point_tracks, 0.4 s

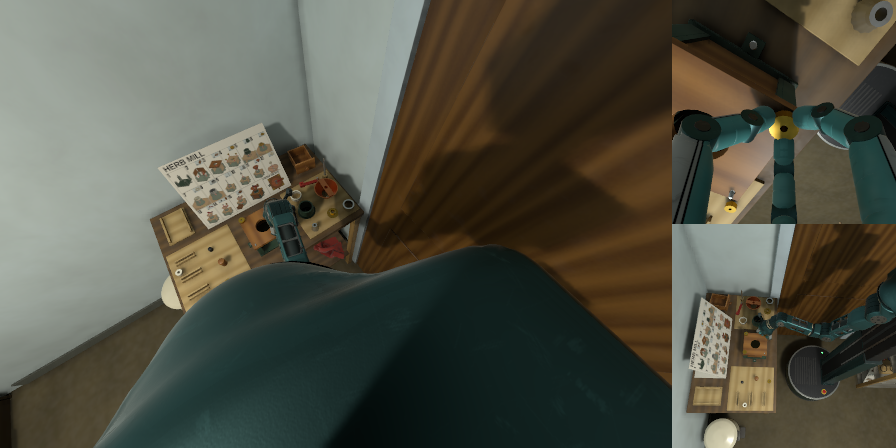R -207 10 882, -1 42 91, 59 74 -33, 18, tips 0 -17 152, 15 9 152, -15 9 152. Base. Camera 1702, 0 -45 -89
0: (275.5, 211.2, 0.773)
1: (279.9, 221.9, 0.888)
2: (284.9, 229.1, 0.875)
3: (0.000, -0.017, 0.152)
4: (0.015, 0.009, 0.152)
5: (-0.015, 0.009, 0.152)
base: (0.000, 0.000, 0.000)

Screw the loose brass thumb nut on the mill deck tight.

0: (275.3, 210.9, 0.770)
1: (279.3, 221.3, 0.886)
2: (285.2, 229.2, 0.873)
3: (0.000, -0.020, 0.152)
4: (0.017, 0.010, 0.152)
5: (-0.018, 0.010, 0.152)
